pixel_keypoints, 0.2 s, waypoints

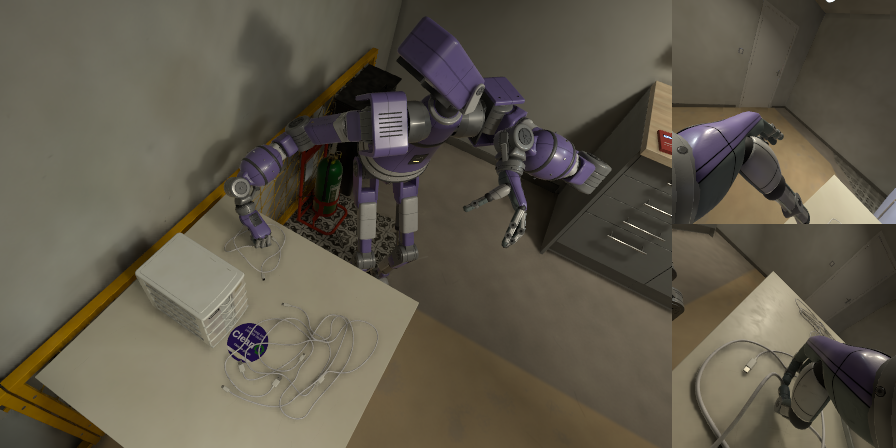R -264 72 1418, -18 71 68, 75 55 -37, 0, tips 18 38 107, 19 51 108, 7 44 67, -10 41 59. L 353 0 962, -70 70 10, -61 -67 41, 96, tips 15 12 123, 21 -106 124, 4 -106 125, -13 -107 122. Camera 1231, 12 -58 -80

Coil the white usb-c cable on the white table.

R434491506430525506434530505t500504498i501495497m500500499r500500499 L687444500
